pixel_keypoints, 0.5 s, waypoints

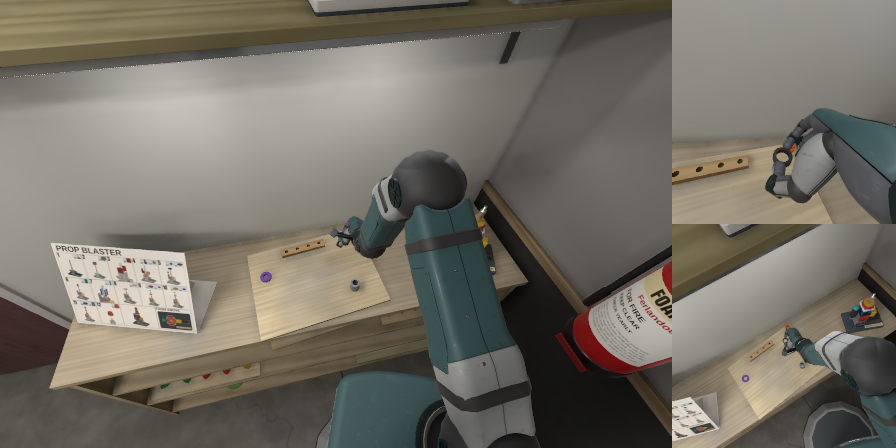R 18 42 964, -47 40 78, 34 -74 59, 12, tips 18 27 107, 18 65 108, 6 45 64. Base. Head 11 51. Camera 927, 0 -63 -78

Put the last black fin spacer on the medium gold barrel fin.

R592474431565497455569491446t500502499i501496498m500500500 B500500500
